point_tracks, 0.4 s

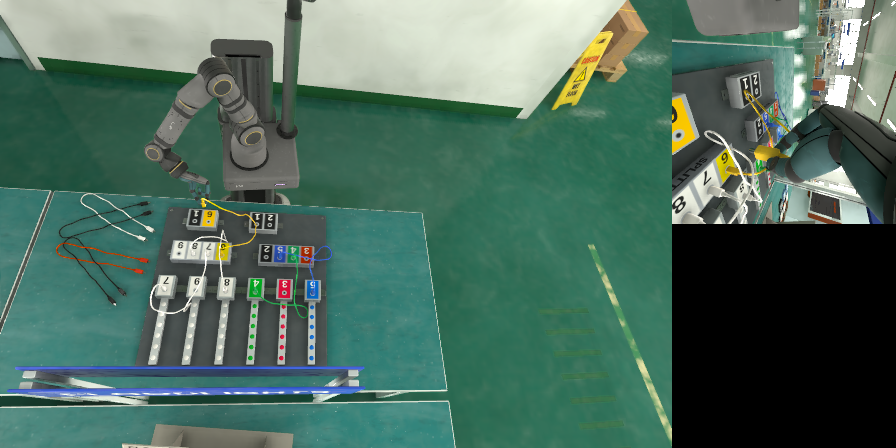R -461 -79 1313, 4 93 37, 98 -11 16, 1, tips 13 30 104, 13 49 106, 6 38 53. Base. Camera 1366, 15 -46 -88
0: (195.5, 166.1, 1.268)
1: (198.5, 200.5, 1.311)
2: (204.9, 199.9, 1.314)
3: (0.013, 0.030, 0.104)
4: (0.013, 0.049, 0.106)
5: (0.006, 0.038, 0.053)
base: (0.000, 0.000, 0.000)

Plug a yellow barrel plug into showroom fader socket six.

0: (200.5, 180.1, 1.348)
1: (201.9, 212.4, 1.387)
2: (207.6, 212.0, 1.391)
3: (0.015, 0.046, 0.098)
4: (0.016, 0.032, 0.098)
5: (0.006, 0.037, 0.053)
